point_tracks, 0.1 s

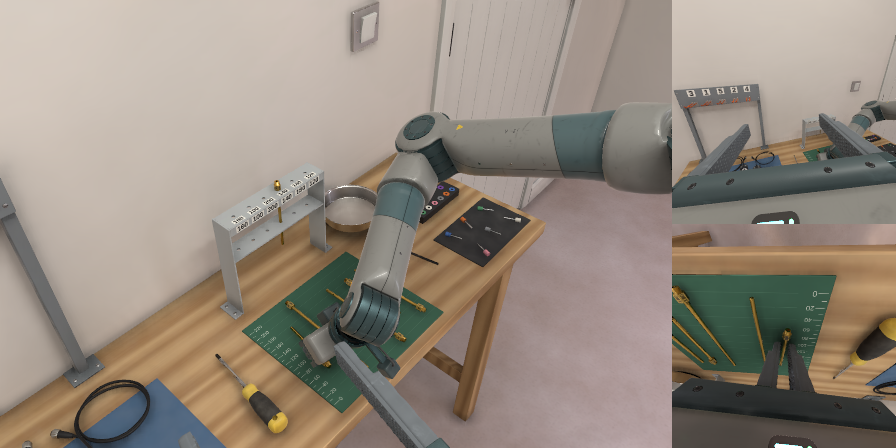R -38 226 1045, -33 37 87, -78 41 -47, 15. L -49 144 457, -51 -46 73, 84 -43 32, 128. Camera 872, -1 -76 -65
0: (336.4, 333.7, 0.941)
1: (321.9, 342.0, 1.053)
2: (306.7, 351.9, 1.037)
10: (354.8, 532.2, 0.370)
11: (351.0, 357.3, 0.481)
12: (187.7, 456.6, 0.433)

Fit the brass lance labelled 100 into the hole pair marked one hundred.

0: (336.0, 334.2, 0.940)
1: (318.7, 344.4, 1.050)
2: (309.9, 350.0, 1.040)
10: (354.6, 532.2, 0.370)
11: (350.9, 357.3, 0.481)
12: (187.6, 456.5, 0.433)
